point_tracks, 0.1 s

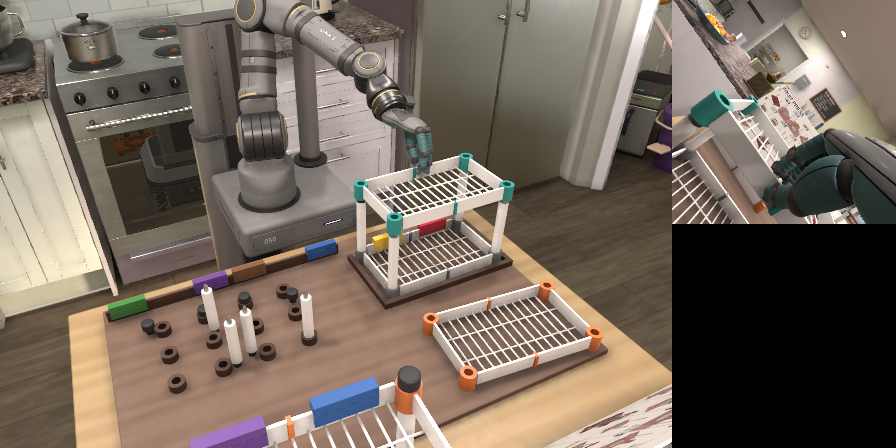R 150 -102 987, 13 98 15, 46 7 -89, 0, tips 16 36 104, 23 47 106, 6 47 106. Base. Camera 663, -3 -82 -57
0: (410.3, 100.0, 0.969)
1: (414.6, 167.1, 0.995)
2: (421.1, 166.9, 0.978)
3: (0.016, 0.036, 0.104)
4: (0.023, 0.047, 0.106)
5: (0.006, 0.047, 0.106)
base: (0.000, 0.000, 0.000)

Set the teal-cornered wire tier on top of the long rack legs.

0: (409.7, 103.5, 0.974)
1: (414.1, 170.3, 1.000)
2: (420.6, 170.0, 0.982)
3: (0.022, 0.063, 0.090)
4: (0.016, 0.029, 0.098)
5: (0.004, 0.029, 0.094)
